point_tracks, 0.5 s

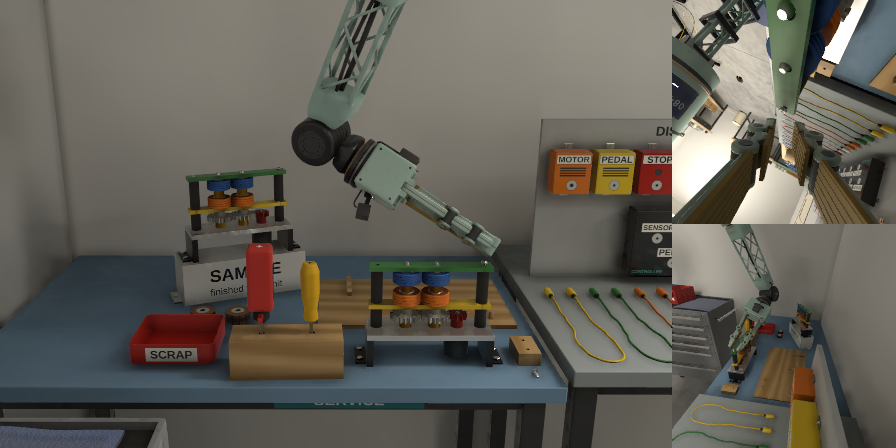R 254 30 1225, 83 55 -10, 8 6 100, 24. Camera 563, 0 -96 -29
0: (423.4, 202.5, 1.237)
1: (483.3, 239.9, 1.203)
2: (479.9, 240.9, 1.247)

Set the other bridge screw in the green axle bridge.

0: (440.1, 194.4, 1.233)
1: (494.5, 240.0, 1.216)
2: (483.4, 244.2, 1.259)
